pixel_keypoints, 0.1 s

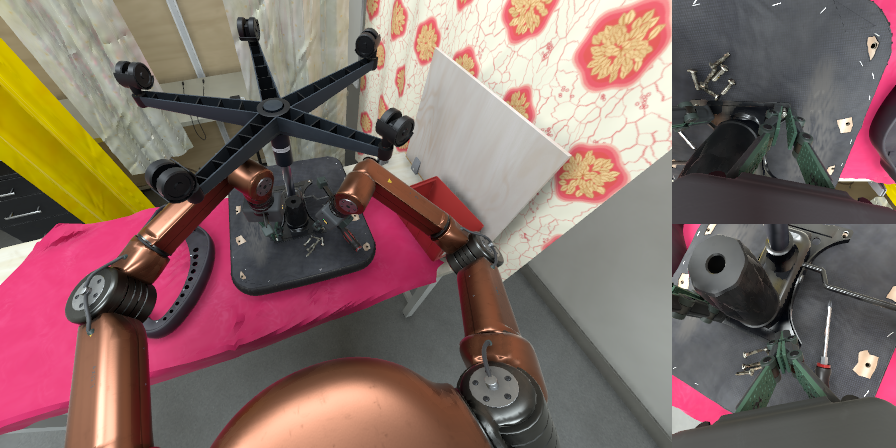R -58 4 859, -38 27 88, 59 -66 46, 0. L -187 33 835, 0 50 86, -100 2 -1, 11. Camera 797, 0 -57 -82

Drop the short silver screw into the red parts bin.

R495484506478506503484497508 L431484498436516495441512502
